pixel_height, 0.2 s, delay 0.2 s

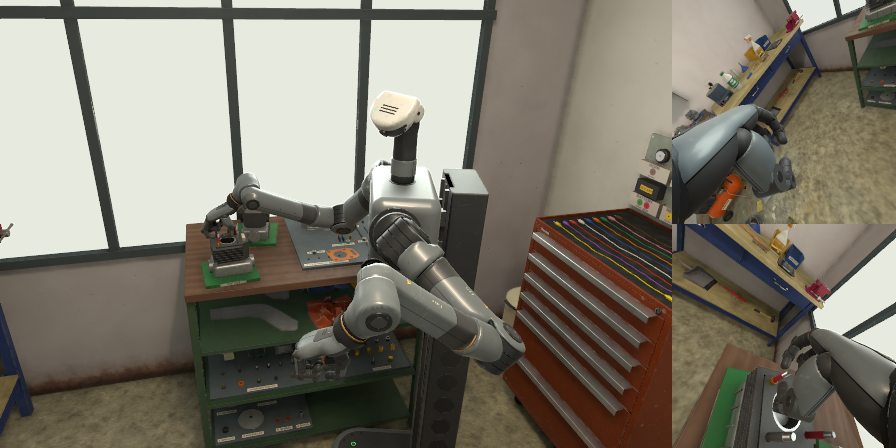R -390 796 1551, -4 100 3, -100 -4 4, 9, tips 17 29 107, 25 64 109, 6 45 70, -13 42 62. L -20 672 739, 0 100 0, 97 0 -25, 10, tips 18 -28 107, 26 -65 109, 6 -44 75, -13 -40 67. Camera 957, 1 43 90, 100 -2 0

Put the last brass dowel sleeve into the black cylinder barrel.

R238224193499520500501t500500500i500500500m500499505r500499505 L318377284500500500501t500500500i500500500m500500500r500500500
